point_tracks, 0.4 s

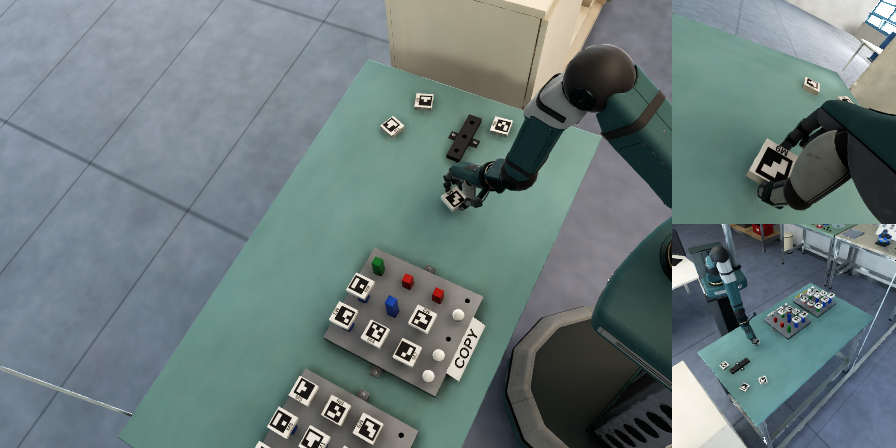R 290 -65 1434, -8 57 82, -50 -73 46, 26, tips 15 18 124, 15 75 125, 6 44 66. Base. Camera 1322, -15 -45 -88
0: (467.6, 163.7, 1.336)
1: (460.2, 202.9, 1.423)
2: (448.9, 189.3, 1.444)
3: (0.015, 0.018, 0.124)
4: (0.015, 0.075, 0.125)
5: (0.006, 0.044, 0.066)
base: (0.000, 0.000, 0.000)

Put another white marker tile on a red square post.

0: (458.3, 200.3, 1.275)
1: (452.1, 237.7, 1.363)
2: (442.0, 229.4, 1.377)
3: (0.016, 0.028, 0.123)
4: (0.016, 0.065, 0.124)
5: (0.006, 0.045, 0.063)
